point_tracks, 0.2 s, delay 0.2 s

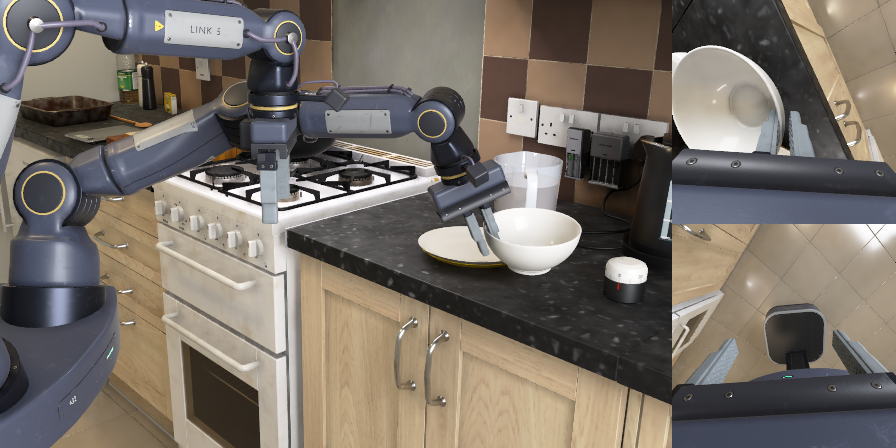R -82 -31 1055, 0 95 31, -7 31 -95, 110. L 239 32 1187, 40 86 32, -91 41 4, 11. Camera 1398, 0 -95 -31
0: (273.2, 114.4, 1.018)
1: (281.8, 188.3, 1.117)
2: (268.5, 214.5, 0.993)
10: (461.7, 175.5, 1.149)
11: (479.2, 247.4, 1.188)
12: (497.8, 239.2, 1.187)

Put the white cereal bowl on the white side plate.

0: (272.8, 114.4, 1.018)
1: (281.5, 188.3, 1.117)
2: (268.2, 214.5, 0.993)
10: (459.0, 174.0, 1.155)
11: (480.4, 243.9, 1.193)
12: (492.3, 238.5, 1.192)
